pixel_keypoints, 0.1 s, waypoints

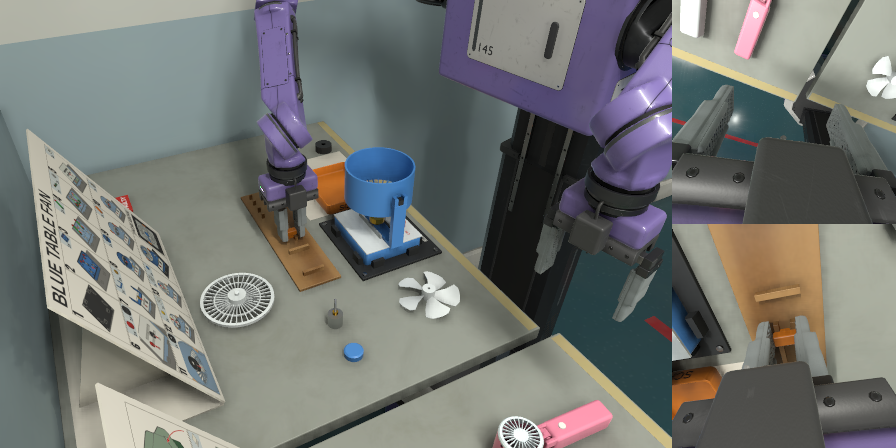R -84 12 1029, 0 79 61, -90 27 -35, 23. L 298 71 662, 0 79 61, -63 -47 61, 94. Base. Camera 668, 0 -79 -61

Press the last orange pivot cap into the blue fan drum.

R451426499459505495450510503 L775465499704550500790627499 B500500500
